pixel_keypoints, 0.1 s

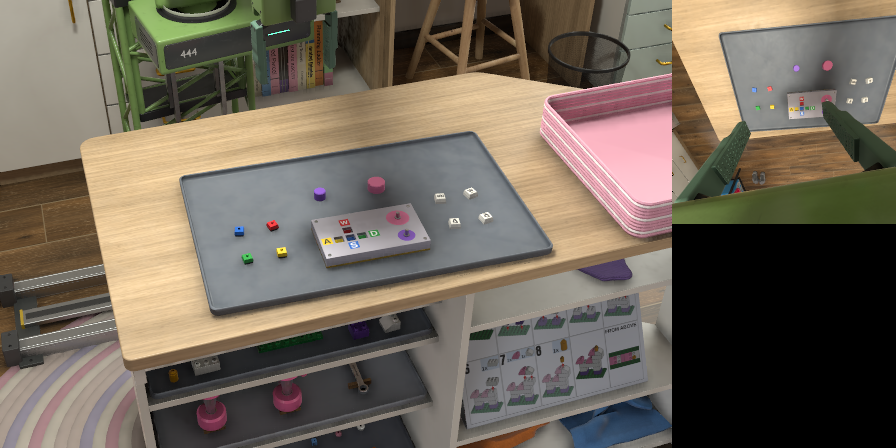R -59 -233 1427, 0 78 63, 91 -27 33, 98. Base. Camera 1004, 0 -78 -63

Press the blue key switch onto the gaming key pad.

R445193513421310518474295507
